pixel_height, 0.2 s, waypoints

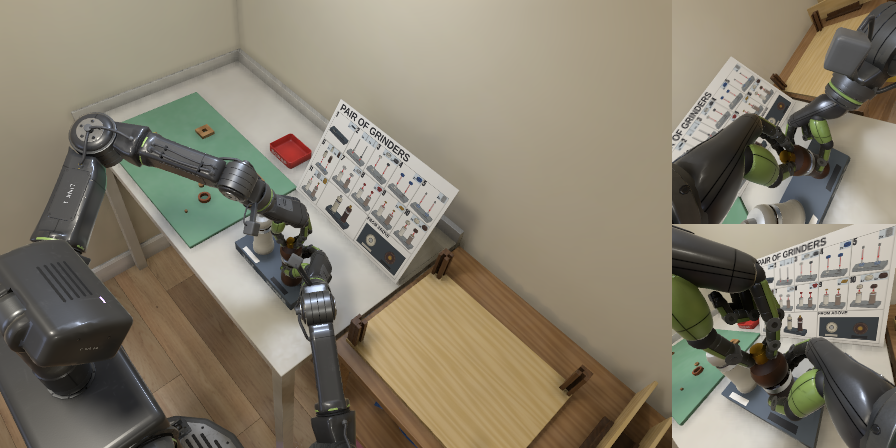R -26 1003 694, -60 61 51, 65 0 76, 41, tips 16 17 124, 24 73 126, 7 73 125, -10 43 56, -22 42 51. L -34 931 698, 0 100 1, -99 0 -17, 12, tips 15 -32 124, 24 -58 126, 7 -60 125, -9 -40 58, -21 -40 52. Base. Camera 1113, 6 78 63, 100 -7 0

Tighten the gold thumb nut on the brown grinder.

R293260109500500500485t502532491i498486497m500483494r500499500l501499501 L291240182499543500488t501484495i498509497m500507497r500499499l500499499 B500500500
